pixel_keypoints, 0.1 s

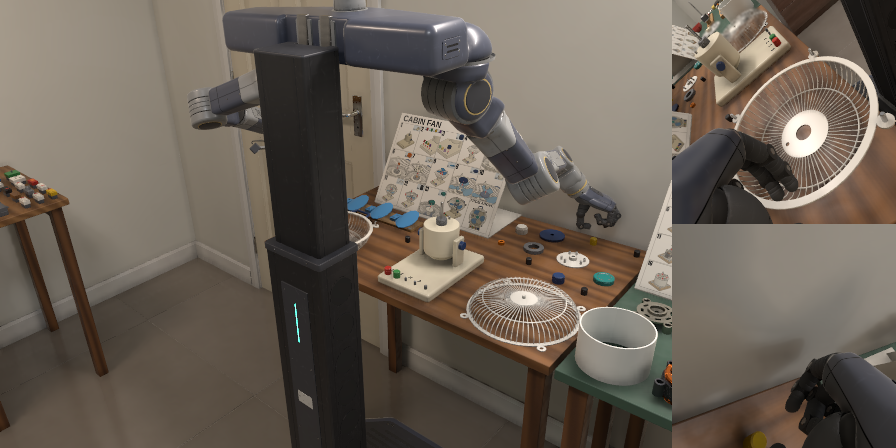R 698 15 1618, 14 89 43, 98 -7 -16, 16, tips 17 25 107, 18 69 107, 6 43 74, -10 40 66, -21 39 59. L -101 -73 1805, 6 90 44, -71 -27 65, 26, tips 15 -26 125, 24 -67 125, 6 -67 125, -9 -40 66, -21 -39 60. Base. Camera 811, -6 -90 -44

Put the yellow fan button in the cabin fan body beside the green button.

R759448501749510502766508501t500500500i500500500m500500500r500500500l500500500 L462406500461461499470464502t500500500i500501500m500500500r500500500l500500500 B500500500
